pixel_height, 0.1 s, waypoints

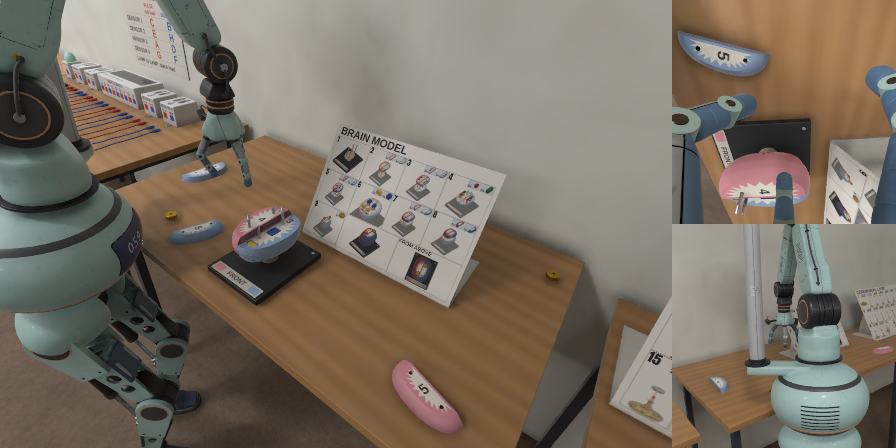R -252 431 823, -2 100 1, 95 2 30, 111, tips 0 -34 146, 68 39 146, -68 39 147. Base. Camera 598, 2 58 81, 100 -4 0

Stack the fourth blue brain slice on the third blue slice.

R224161148499436497501t500500500i500500500m501499500 B499500500
